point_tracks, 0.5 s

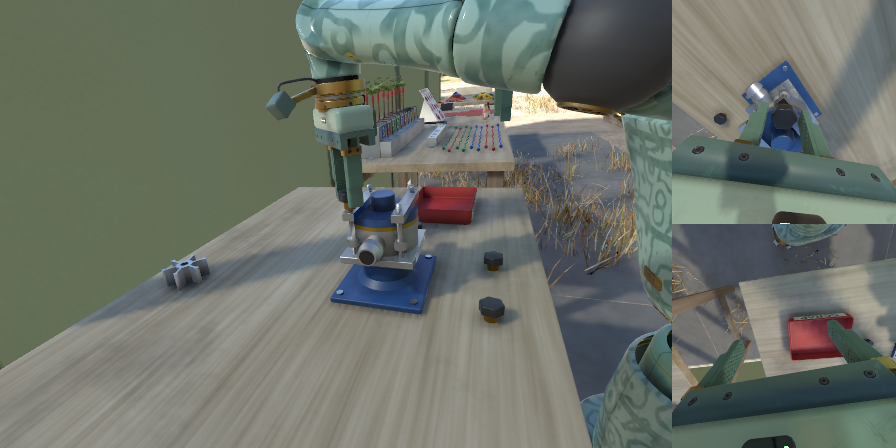R 388 -260 819, 11 93 36, -28 38 -88, 110. L 19 -43 505, 11 93 36, -32 -31 89, 41. Base. Camera 309, -11 -93 -36
0: (504.1, 55.7, 0.776)
1: (497.4, 109.5, 0.876)
2: (504.8, 114.9, 0.761)
10: (338.7, 106.2, 0.462)
11: (340.7, 188.5, 0.533)
12: (355.8, 198.5, 0.478)
base: (0.000, 0.000, 0.000)

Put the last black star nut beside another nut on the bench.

10: (338.5, 106.1, 0.462)
11: (362.4, 187.5, 0.523)
12: (331.6, 199.0, 0.488)
